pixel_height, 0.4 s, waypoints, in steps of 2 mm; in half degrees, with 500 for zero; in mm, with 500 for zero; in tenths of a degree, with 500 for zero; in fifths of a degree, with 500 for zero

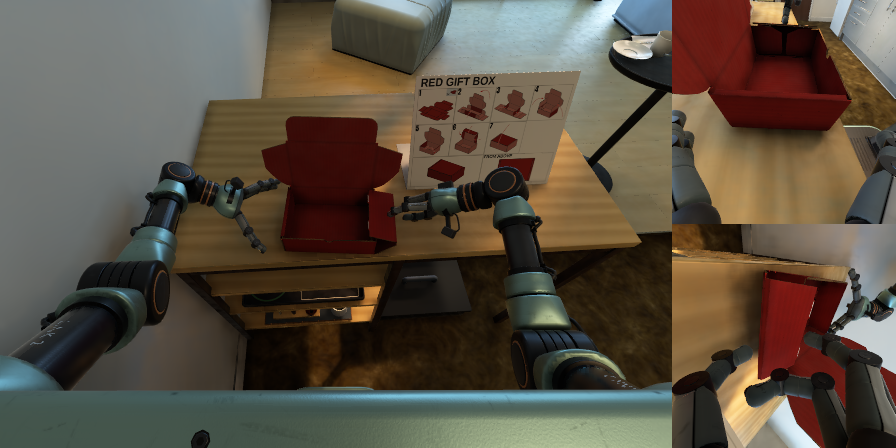R 154 616 428, -78 60 18, -63 -75 -19, 30, tips 0 -43 142, 12 30 146, -12 -22 98. L -160 655 445, 86 51 -3, -4 0 -100, 126, tips 0 101 127, 12 -101 130, -12 -100 131. Base. Head 0 57. Camera 1532, 0 84 54, 100 0 0

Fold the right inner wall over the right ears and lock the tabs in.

R398211458500500500499t500500500i500500500m500500500 L284217435500500501500t500501498i500499499m500498498 B500500501
